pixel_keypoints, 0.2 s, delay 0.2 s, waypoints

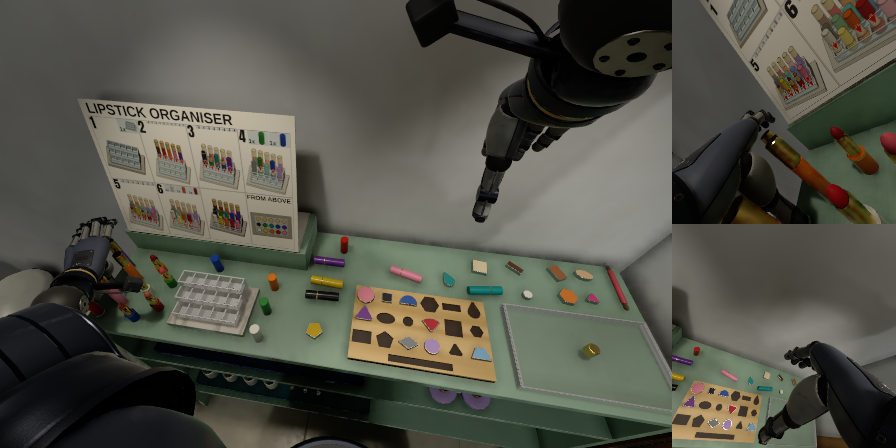R 174 -54 350, 0 66 75, 41 -68 60, 96, tips 15 -12 123, 21 106 124, 4 106 125, -13 107 122, -28 104 102. L -512 79 716, -24 22 95, 21 96 -17, 96, tips 14 36 106, 21 -130 107, 4 -130 108, -13 -130 104, -30 -124 85. Base. Camera 642, 0 -66 -75

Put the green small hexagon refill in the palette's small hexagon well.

R703263499 L257540507285588506280515506t502503497i500500500m500500500r500500500l500499499 B500500500
